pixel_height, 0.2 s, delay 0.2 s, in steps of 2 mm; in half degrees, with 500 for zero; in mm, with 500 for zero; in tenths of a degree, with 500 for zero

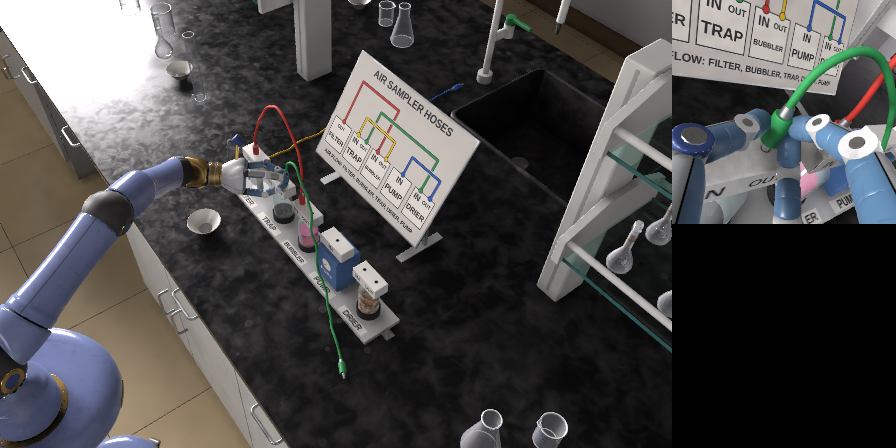R -134 1159 1150, 99 16 5, 4 4 -100, 11, tips 0 -19 148, 9 7 148, -5 8 147. Base. Camera 2152, 0 76 66, 100 0 0

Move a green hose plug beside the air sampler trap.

R283179495499499509496t500527484i494481490m495483499 B500500500
